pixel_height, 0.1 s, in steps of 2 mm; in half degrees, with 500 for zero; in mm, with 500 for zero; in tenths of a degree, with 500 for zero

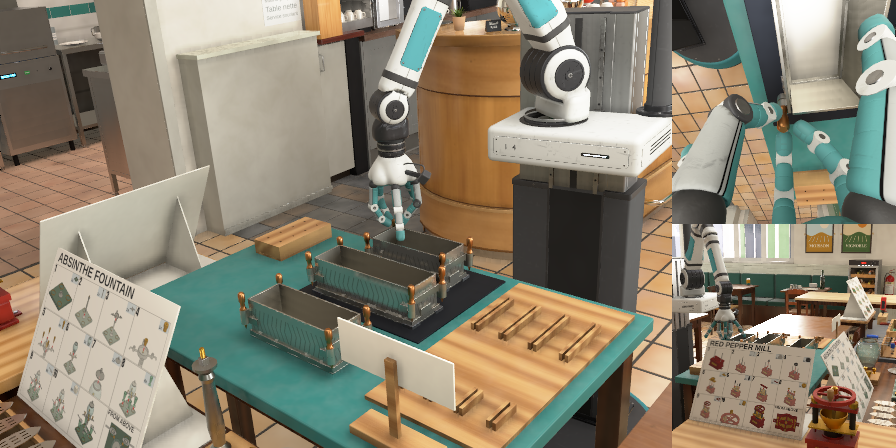R 80 562 1426, -1 100 1, -96 -1 28, 19, tips 0 -17 146, 95 -31 143, 10 14 146, -11 15 146, -99 -32 140. Base. Camera 1497, -3 37 93, 100 9 0

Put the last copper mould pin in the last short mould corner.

R393207481500500500511t500493500i512496492m504505500r496505500l491497493 B500500500
